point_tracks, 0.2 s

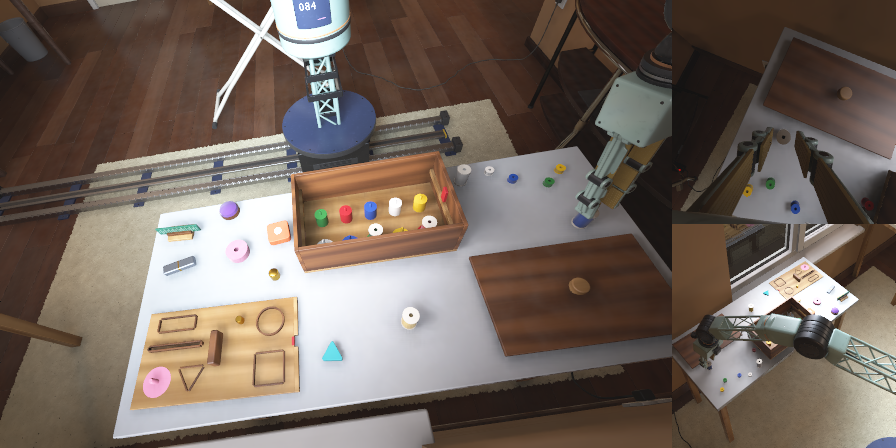R 508 -46 610, 17 66 73, -93 36 -11, 44. Camera 1363, -10 -53 -84
0: (631.7, 146.4, 0.523)
1: (613.6, 192.9, 0.614)
2: (585.7, 204.8, 0.606)

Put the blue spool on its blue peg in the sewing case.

0: (624.8, 154.1, 0.538)
1: (608.3, 198.5, 0.629)
2: (581.0, 210.1, 0.622)
